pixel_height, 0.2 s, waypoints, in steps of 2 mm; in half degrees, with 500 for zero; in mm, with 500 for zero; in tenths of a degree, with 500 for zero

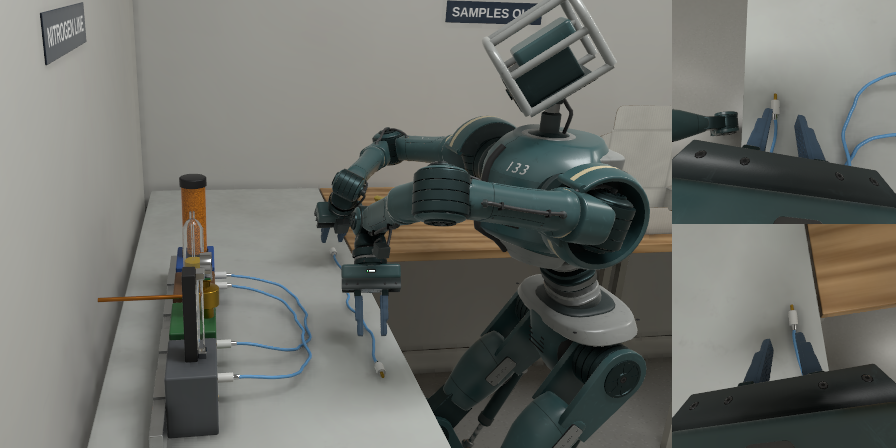R 14 619 1620, -15 82 55, 97 1 25, 32. L 90 618 1138, 4 82 -57, -100 6 2, 32. Base. Camera 1472, 1 34 94, 100 -4 0

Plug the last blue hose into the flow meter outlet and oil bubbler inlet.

R336235425501510499500 L377328425499491499500 B500500500
